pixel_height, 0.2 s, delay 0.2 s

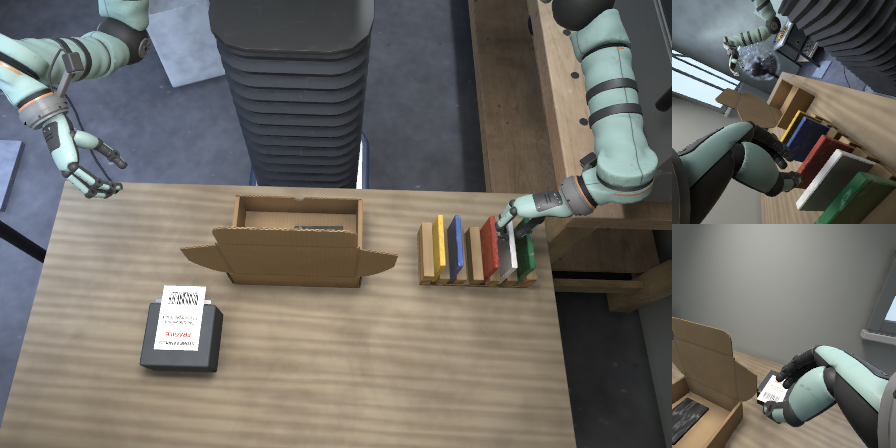R -331 694 372, 65 76 -8, -3 -9 -100, 28, tips 13 19 104, 17 59 105, 3 60 105. L 315 825 332, -12 96 -26, 99 12 -3, 15, tips 13 -26 105, 18 -53 105, 3 -53 105. Camera 977, 1 92 39, 100 -1 0

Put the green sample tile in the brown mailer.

R116174283500500500501t500500500i500500500m500500501 L535236136501500502501t500500500i500500500m500500500
